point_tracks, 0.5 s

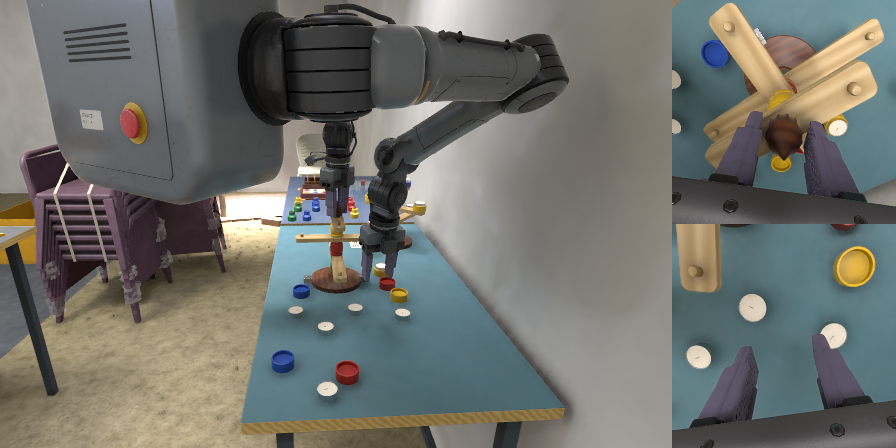R 100 117 929, -6 89 45, 95 -9 31, 50. L 3 -38 1080, -1 94 33, 64 -25 73, 39. Base. Camera 1336, 1 -95 -33
0: (382.2, 227.3, 0.875)
1: (363.2, 273.5, 0.918)
2: (389.7, 269.6, 0.940)
10: (336.7, 166.7, 1.041)
11: (342.6, 207.0, 1.102)
12: (329.3, 211.6, 1.059)
base: (0.000, 0.000, 0.000)

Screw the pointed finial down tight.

0: (382.1, 227.5, 0.875)
1: (363.1, 273.7, 0.918)
2: (389.6, 269.8, 0.940)
10: (336.7, 166.8, 1.041)
11: (336.0, 207.2, 1.100)
12: (336.1, 211.5, 1.061)
